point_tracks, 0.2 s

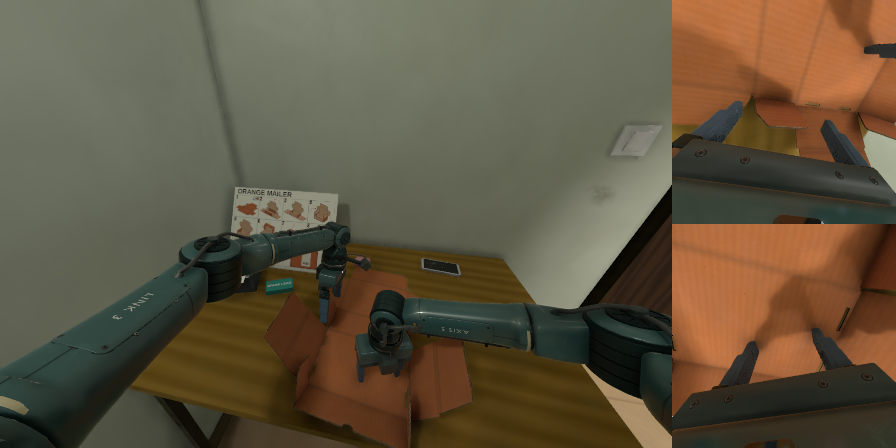R 99 347 523, 0 87 48, 99 -7 12, 75. L -13 228 637, -6 96 27, -29 25 -93, 110. Base. Head 11 29. Camera 572, 0 -87 -49
0: (382.9, 339.4, 0.465)
1: (357.7, 374.6, 0.517)
2: (397.0, 368.4, 0.529)
10: (333.0, 264.9, 0.604)
11: (322.7, 317.9, 0.577)
12: (336.8, 291.2, 0.697)
base: (0.000, 0.000, 0.000)
head: (0.184, 0.509)

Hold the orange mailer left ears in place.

0: (383.2, 342.5, 0.468)
1: (358.3, 377.7, 0.520)
2: (397.5, 371.3, 0.532)
10: (332.3, 268.5, 0.606)
11: (322.0, 321.4, 0.580)
12: (336.1, 293.8, 0.700)
